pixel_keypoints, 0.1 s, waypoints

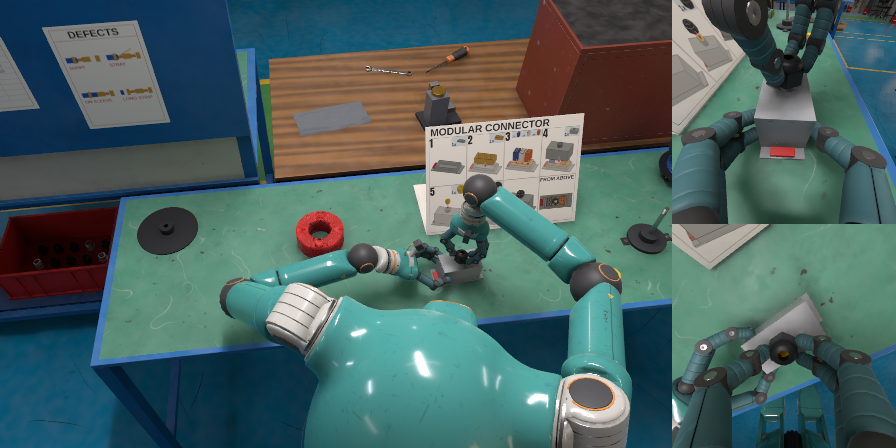R 315 75 1381, 2 63 78, 94 26 -23, 25, tips 0 -22 145, 12 20 146, -12 20 146. L 269 114 1416, 88 14 46, 20 76 -62, 50, tips 0 34 145, 12 -33 146, -12 -33 147. Base. Camera 1221, -2 -63 -78

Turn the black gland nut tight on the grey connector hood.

R632497500618538500630546500t500501500i500499500m500499500 L565557500607579503600553497t500472492i500525492m500522495 B500500500
